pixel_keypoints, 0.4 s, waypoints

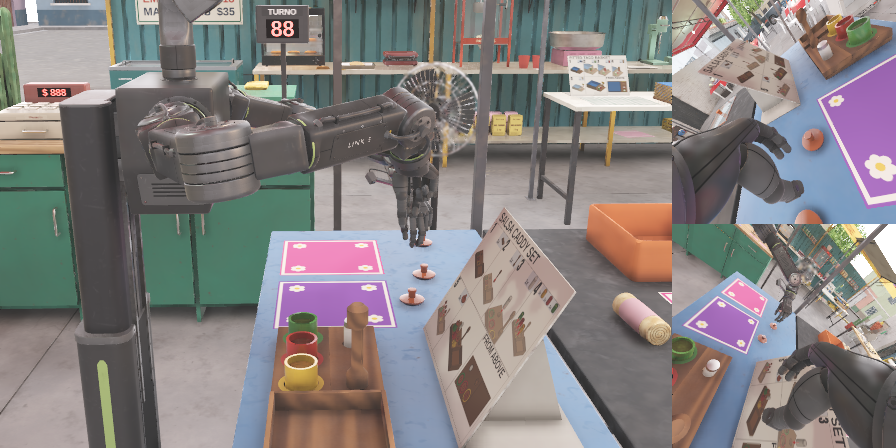R 115 -15 1192, 0 95 30, 31 -29 91, 44, tips 13 11 104, 20 67 105, 5 68 105, -8 34 56, -17 33 50. L 172 35 1694, -1 95 30, -35 -29 89, 36, tips 13 -15 104, 20 -63 106, 5 -64 105, -8 -34 55, -18 -33 50. Base. Camera 670, 0 -95 -31

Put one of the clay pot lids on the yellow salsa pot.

R571377500565493498573476502t499500500m500500500r500500499l500500500 L590457540580523537594533541t500500500i500499500m500500500r500500500l500500500
